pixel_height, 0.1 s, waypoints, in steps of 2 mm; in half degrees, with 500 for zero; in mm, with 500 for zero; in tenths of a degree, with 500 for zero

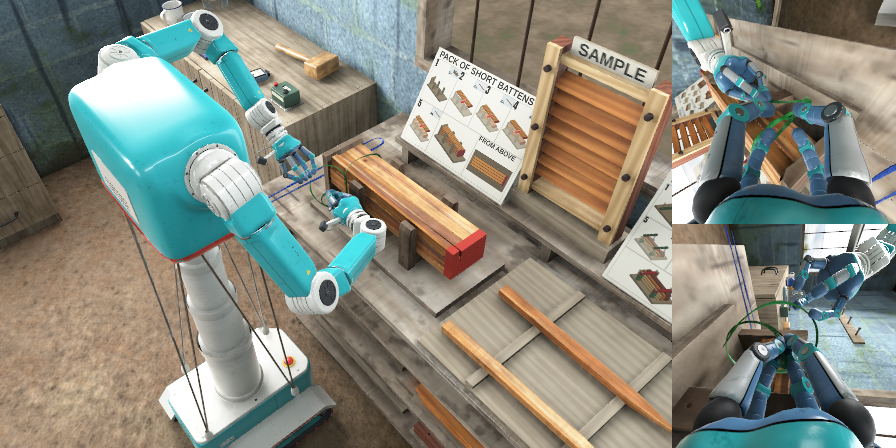R -81 1157 1258, -51 9 86, 59 -68 43, 0, tips 0 -4 125, 7 0 127, 0 5 127, -7 0 125. L -152 1128 1313, 55 66 -51, -82 54 -19, 31, tips 0 22 123, 22 0 123, 0 -22 123, -22 0 123. Base. Camera 2093, -4 71 70, 100 6 0

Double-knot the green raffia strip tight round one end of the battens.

R330194468t500518489i473500482m500472483r524500483 L307176480499500499499t500498500i500500500m500500500r499500500
